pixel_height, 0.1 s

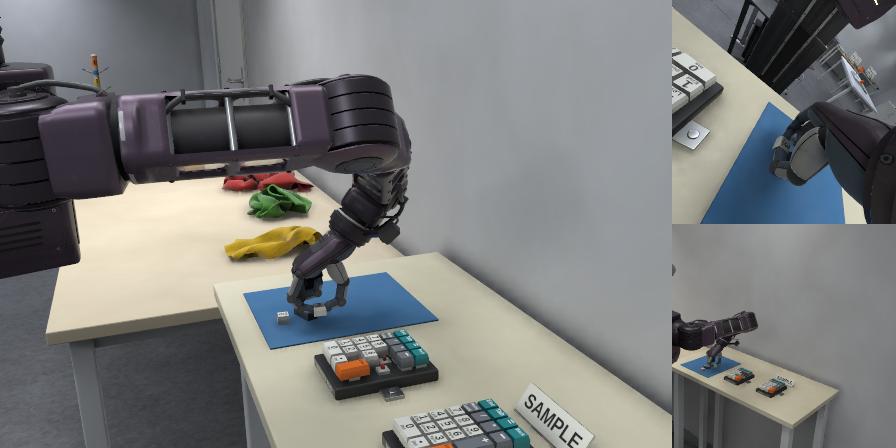R -40 405 912, 0 100 1, -98 0 -19, 6, tips 15 26 90, 15 52 91, 5 37 56, -8 34 51, -18 33 46. Base. Camera 428, -1 29 96, 100 4 0

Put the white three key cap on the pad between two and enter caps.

R320303043500517500494t500507498i501493497m500500498r500500498l500500498 B500500500
